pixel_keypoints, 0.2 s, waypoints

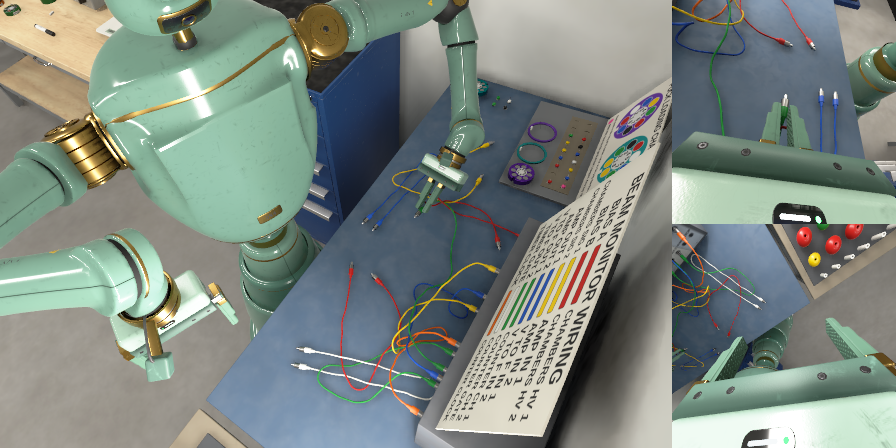R -205 165 630, 11 56 82, -83 51 -23, 110. L 221 -45 1110, -44 85 29, -73 -53 44, 10. Base. Camera 993, -11 -56 -82

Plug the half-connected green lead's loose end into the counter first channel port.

R320619500 L606416486583481477590486482
